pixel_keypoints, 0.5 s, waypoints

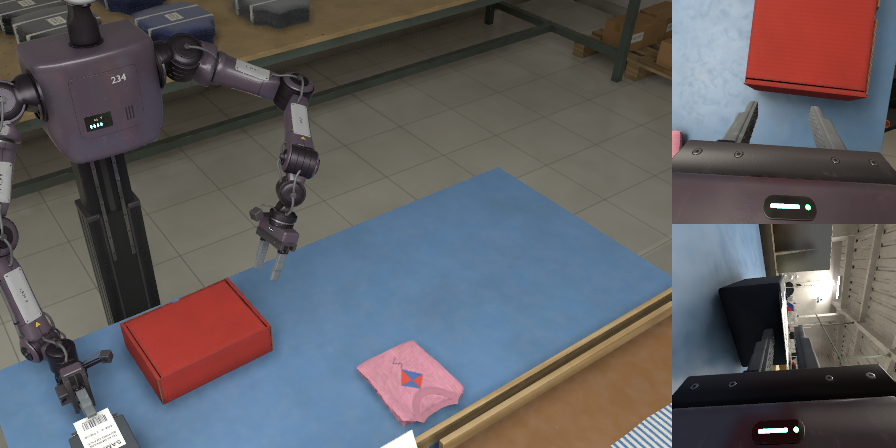R -529 419 1584, 56 51 -65, 0 -79 -62, 24. L -172 113 1810, -30 93 23, -61 -37 70, 61. Base. Camera 1350, -1 -80 -60

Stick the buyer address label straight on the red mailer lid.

R240733500258793497255779502 L444500500 B500500500
